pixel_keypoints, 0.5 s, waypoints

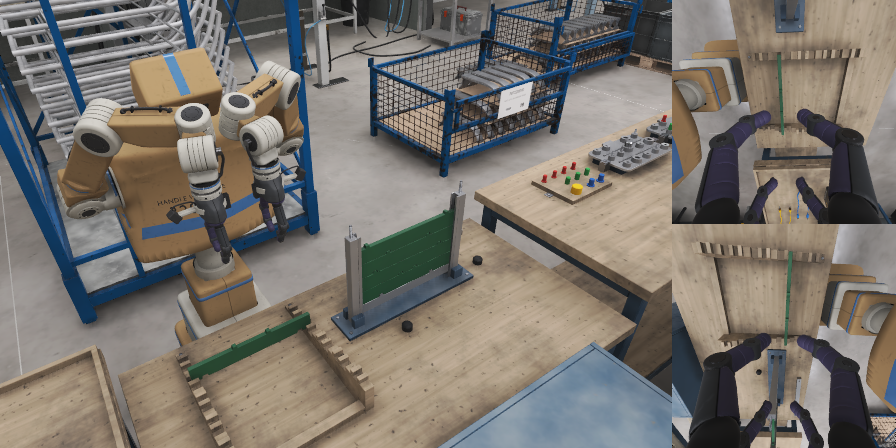R -250 60 1075, 5 82 57, -53 -47 71, 30, tips 0 -23 146, 0 23 146. L -138 16 1129, 5 82 57, 53 46 -71, 30, tips 0 24 146, 0 -23 147. Base. Camera 1779, -5 -82 -57

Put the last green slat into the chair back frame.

R374470500390549498381530502t500499500i500500500 L432441500444517500434501500t500500500i500499500 B499464500
